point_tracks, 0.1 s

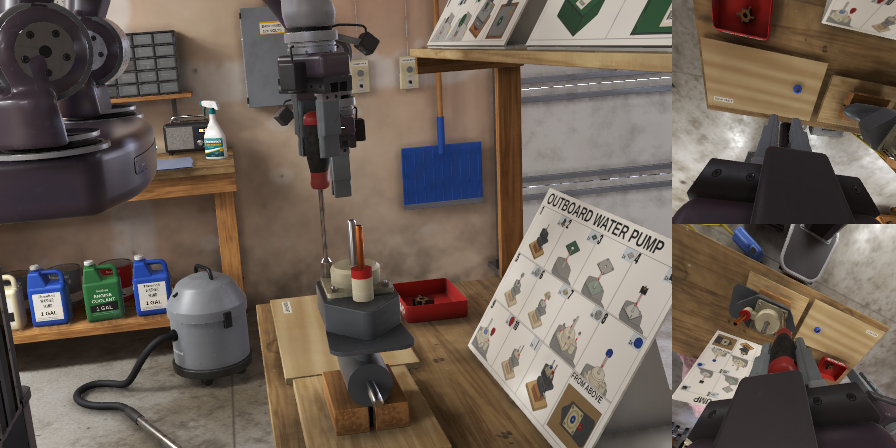R -23 -103 1057, 7 97 22, -67 -12 73, 33. L 9 -60 1329, 8 97 23, 14 22 -97, 19. Base. Camera 533, -7 -97 -23
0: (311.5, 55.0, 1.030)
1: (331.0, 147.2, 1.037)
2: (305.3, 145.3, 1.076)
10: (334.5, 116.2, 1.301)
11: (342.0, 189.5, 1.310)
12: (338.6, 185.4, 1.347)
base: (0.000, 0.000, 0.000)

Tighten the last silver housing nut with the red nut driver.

0: (312.1, 55.6, 1.030)
1: (335.3, 148.1, 1.032)
2: (302.2, 145.5, 1.081)
10: (334.6, 116.3, 1.301)
11: (342.1, 189.5, 1.310)
12: (338.7, 185.5, 1.347)
